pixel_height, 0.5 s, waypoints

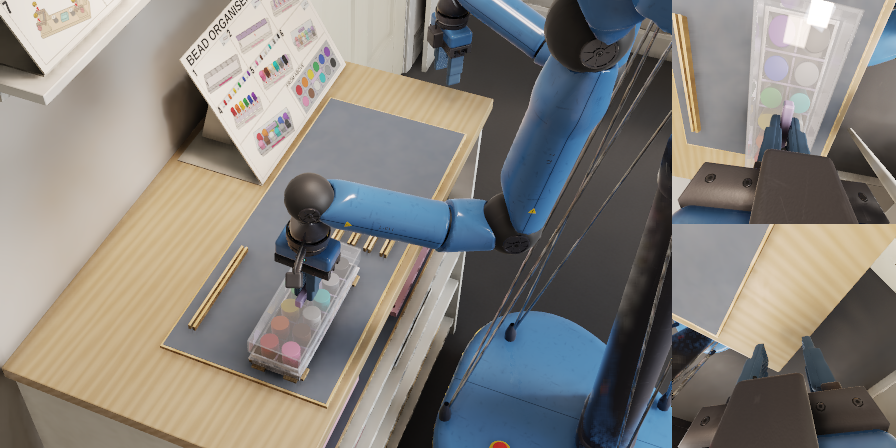R 224 1262 1641, 0 100 0, -37 0 93, 46. L -58 1249 1041, -5 100 5, 92 6 -40, 11. Base. Camera 1344, -1 72 69, 100 1 0

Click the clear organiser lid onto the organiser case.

R446070082 L306290089500500500489 B500500500
